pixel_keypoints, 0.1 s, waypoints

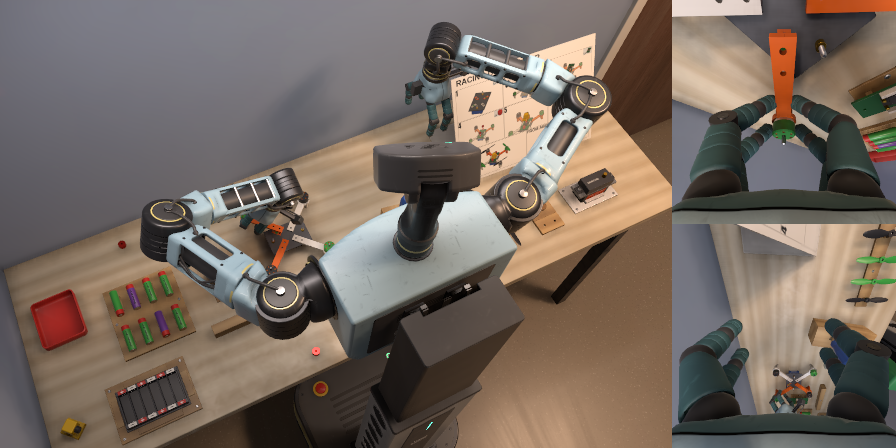R 210 -260 1525, -3 48 88, 44 80 -42, 85, tips 19 -51 131, 19 50 131, -19 51 131, -19 -50 131. L -203 -14 1613, -41 30 86, -35 82 -45, 10, tips 19 13 130, 19 -14 131, -19 -19 131, -19 19 131. Base. Camera 1477, 3 -48 -88

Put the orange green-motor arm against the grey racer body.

R597281500576307501601360499t500500500i500501500m500501500r500500500 L433470505416499506419489503t500490496i500518491m500519493r500481493 B499500500
